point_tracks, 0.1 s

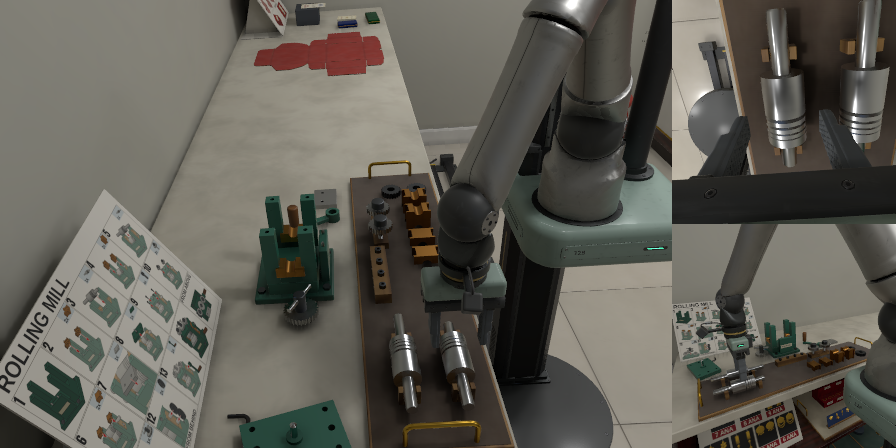R 185 169 854, 7 83 56, -100 7 3, 60. Base. Camera 718, -7 -83 -56
0: (462.2, 273.4, 0.787)
1: (484.5, 333.8, 0.853)
2: (431.1, 337.0, 0.855)
base: (0.000, 0.000, 0.000)

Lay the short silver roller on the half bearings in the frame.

0: (461.0, 284.2, 0.797)
1: (483.1, 342.8, 0.863)
2: (430.4, 346.3, 0.865)
